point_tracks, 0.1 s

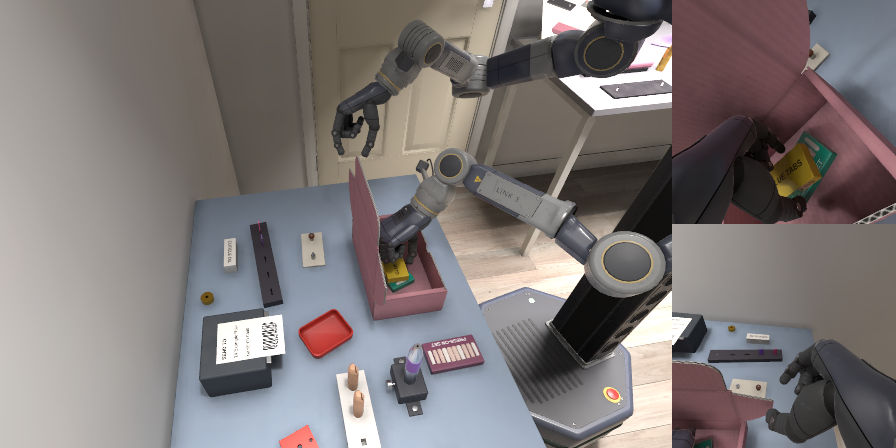R 35 -153 850, -6 95 31, -99 -10 12, 20, tips 15 22 124, 16 71 125, 6 44 74, -10 40 66, -22 39 59. L 119 78 873, 6 85 53, 99 -13 10, 38, tips 15 -10 124, 14 -83 126, 6 -43 74, -10 -40 66, -21 -39 60. Base. Camera 723, -2 -70 -72
0: (356.7, 87.2, 0.812)
1: (361.9, 149.3, 0.847)
2: (342.6, 147.8, 0.852)
3: (0.015, 0.022, 0.124)
4: (0.016, 0.071, 0.125)
5: (0.006, 0.044, 0.074)
6: (-0.010, 0.040, 0.066)
7: (-0.022, 0.039, 0.059)
10: (392.5, 211.2, 0.810)
11: (404.7, 258.2, 0.876)
12: (378.0, 262.0, 0.870)
13: (0.015, -0.010, 0.124)
14: (0.014, -0.083, 0.126)
15: (0.006, -0.043, 0.074)
16: (-0.010, -0.040, 0.066)
17: (-0.021, -0.039, 0.060)
base: (0.000, 0.000, 0.000)

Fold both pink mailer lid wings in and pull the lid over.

0: (356.6, 87.3, 0.812)
1: (361.9, 149.3, 0.847)
2: (342.6, 147.8, 0.852)
4: (0.015, 0.071, 0.125)
5: (0.006, 0.044, 0.075)
7: (-0.021, 0.039, 0.059)
10: (394.4, 205.8, 0.800)
11: (406.8, 253.6, 0.867)
12: (379.5, 257.5, 0.861)
14: (0.014, -0.084, 0.126)
16: (-0.010, -0.041, 0.065)
